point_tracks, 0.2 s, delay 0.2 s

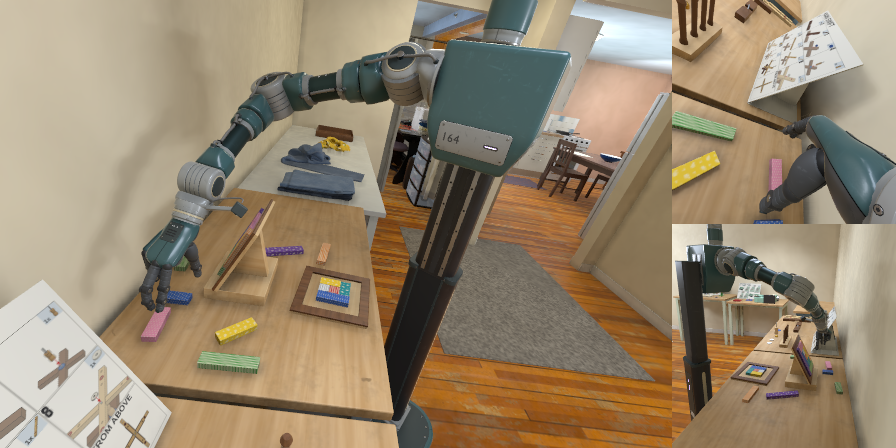R -322 130 637, -15 87 46, -31 40 -86, 96, tips 15 -11 123, 23 103 125, 6 105 126, -10 40 66, -21 39 60. Base. Camera 577, 16 -88 -44
0: (171.7, 236.3, 0.582)
1: (196.5, 271.5, 0.687)
2: (153.8, 304.5, 0.587)
3: (0.015, -0.011, 0.123)
4: (0.023, 0.103, 0.125)
5: (0.006, 0.105, 0.126)
6: (-0.010, 0.040, 0.066)
7: (-0.021, 0.039, 0.060)
base: (0.000, 0.000, 0.000)

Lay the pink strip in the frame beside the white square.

0: (155.8, 239.5, 0.591)
1: (179.4, 273.1, 0.697)
2: (141.2, 307.8, 0.595)
3: (0.015, -0.010, 0.123)
4: (0.024, 0.105, 0.124)
5: (0.006, 0.105, 0.125)
6: (-0.010, 0.040, 0.065)
7: (-0.021, 0.039, 0.059)
